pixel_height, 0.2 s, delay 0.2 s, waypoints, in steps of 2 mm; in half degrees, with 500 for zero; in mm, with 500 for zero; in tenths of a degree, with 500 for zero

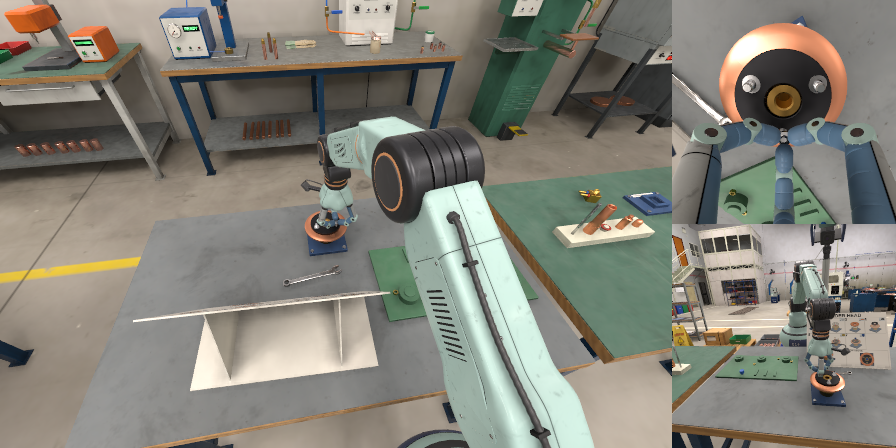R 0 599 569, 0 100 0, 77 0 64, 10, tips 0 -13 132, 11 7 132, -11 7 132. Base. Camera 1551, 0 73 69, 100 0 0

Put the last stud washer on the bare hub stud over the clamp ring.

R335224472501500499490t500503498i496497497m505499498 B500500500
